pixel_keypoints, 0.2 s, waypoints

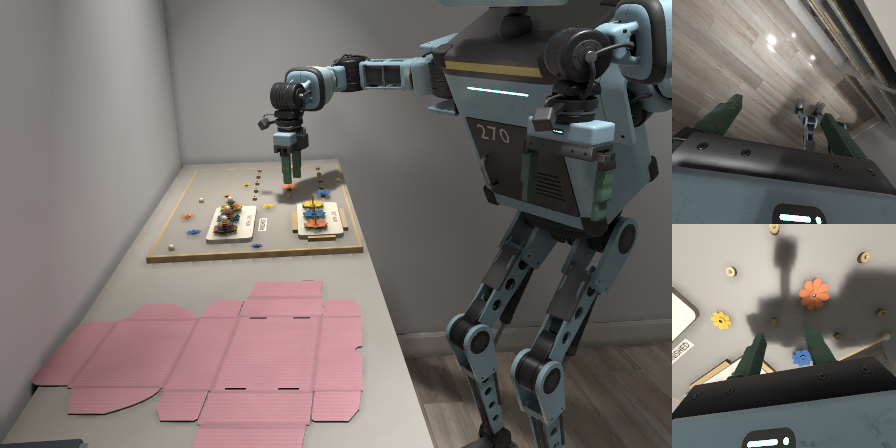R -115 -126 1632, 3 94 33, 33 -32 89, 53. L 331 -33 906, 2 94 33, -55 -26 79, 110. Base. Camera 491, -2 -94 -33

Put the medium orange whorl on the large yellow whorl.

R450357525447429525458418524 L731343500 B500500500
